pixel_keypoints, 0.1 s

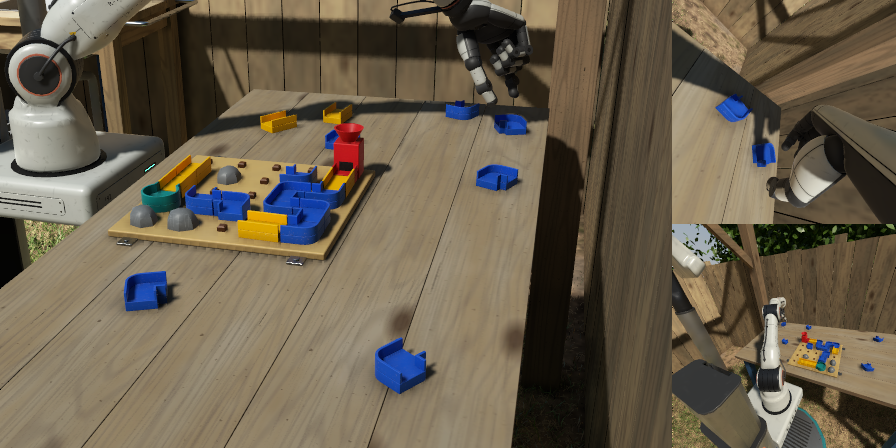R 323 -257 1660, 33 94 11, 66 -31 69, 36, tips 22 27 176, 21 106 178, 9 62 105, -14 57 94, -31 55 85. Base. Camera 545, -1 -91 -42

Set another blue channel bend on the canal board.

R649222514662314513678303515t500499500i500499500m500500500r500501500l501501499 B500500500
